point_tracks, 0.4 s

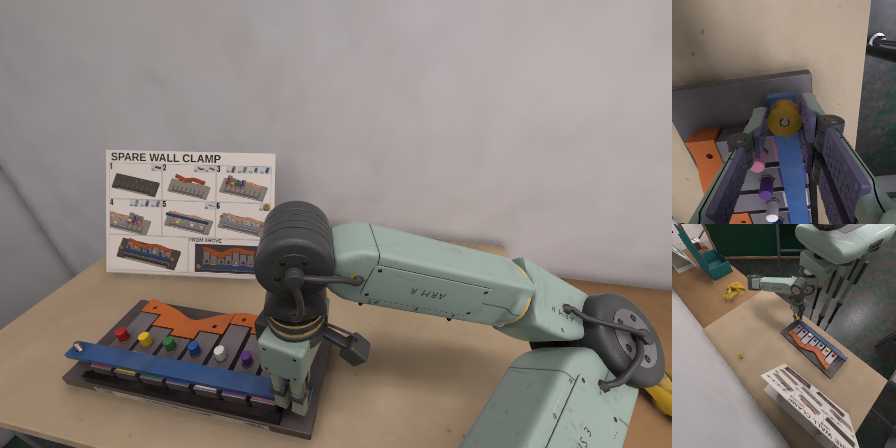R -54 227 394, -7 83 55, -31 50 -81, 27. Base. Camera 482, 0 -84 -54
0: (295.9, 331.3, 0.329)
1: (303.2, 369.1, 0.414)
2: (288.9, 401.6, 0.375)
base: (0.000, 0.000, 0.000)

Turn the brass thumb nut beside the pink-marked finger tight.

0: (297.2, 332.2, 0.329)
1: (302.4, 379.7, 0.402)
2: (291.8, 390.4, 0.388)
